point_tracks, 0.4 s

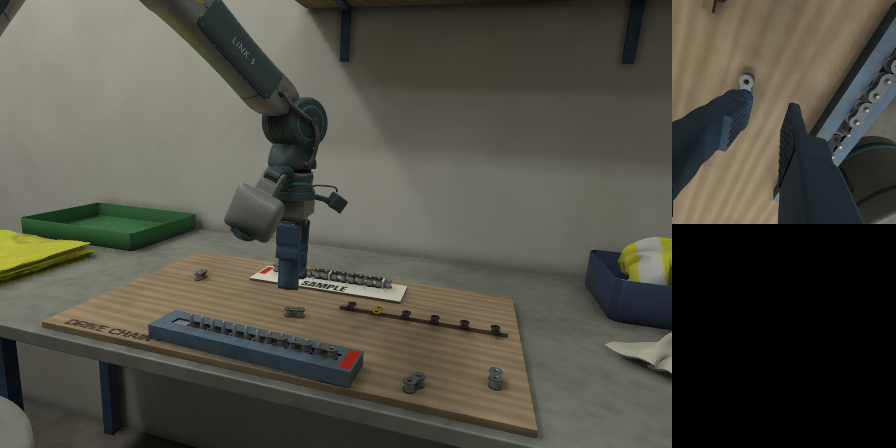R -75 91 724, -5 98 18, -19 17 -97, 30. Base. Camera 345, 5 -97 -22
0: (290.8, 206.0, 0.702)
1: (292.7, 275.5, 0.748)
2: (283.7, 284.6, 0.700)
base: (0.000, 0.000, 0.000)

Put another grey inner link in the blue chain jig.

0: (294.1, 224.1, 0.743)
1: (295.5, 288.2, 0.791)
2: (288.6, 298.3, 0.743)
